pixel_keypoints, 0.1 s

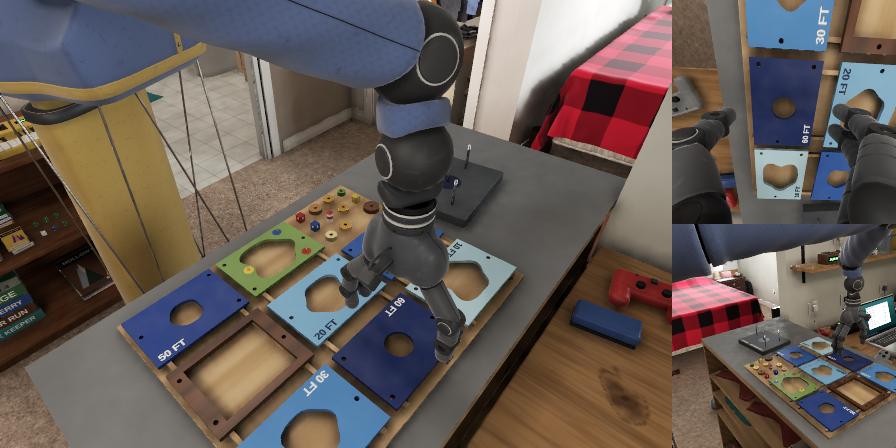R 88 132 604, 3 77 63, -72 -42 55, 127, tips 0 -75 177, 15 74 178, -15 74 178. Camera 1438, -4 -78 -63

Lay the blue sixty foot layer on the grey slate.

R566550506607688503521601507t500500500i500500500m500500500
